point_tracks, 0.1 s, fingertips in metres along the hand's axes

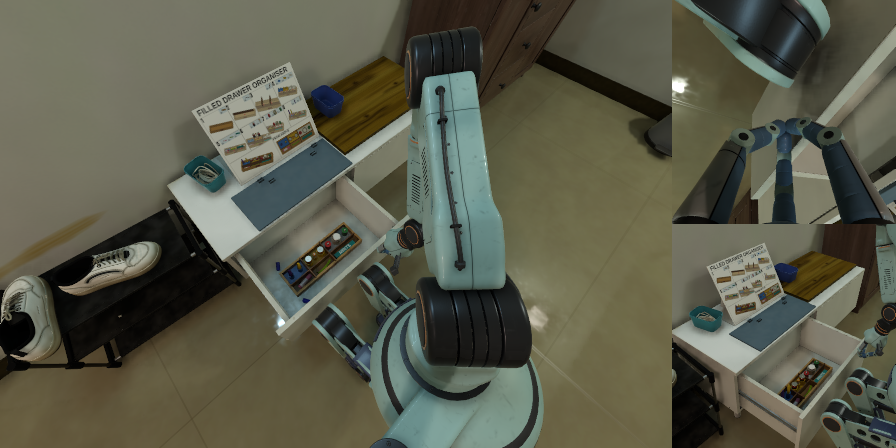R 172 86 878, -17 29 94, -66 -74 11, 2, tips 0 -6 147, 9 5 147, -9 6 147. Base. Camera 1048, 0 -46 -89
0: (400.9, 240.6, 0.765)
1: (388.4, 251.0, 0.877)
2: (384.0, 246.2, 0.879)
3 thumb: (0.000, -0.006, 0.147)
4 index: (0.009, 0.005, 0.147)
5 middle: (-0.009, 0.006, 0.147)
base: (0.000, 0.000, 0.000)

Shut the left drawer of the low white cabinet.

0: (399.8, 242.1, 0.776)
1: (387.5, 252.0, 0.888)
2: (383.5, 247.5, 0.890)
3 thumb: (0.000, -0.004, 0.147)
4 index: (0.004, 0.002, 0.147)
5 middle: (-0.004, 0.003, 0.147)
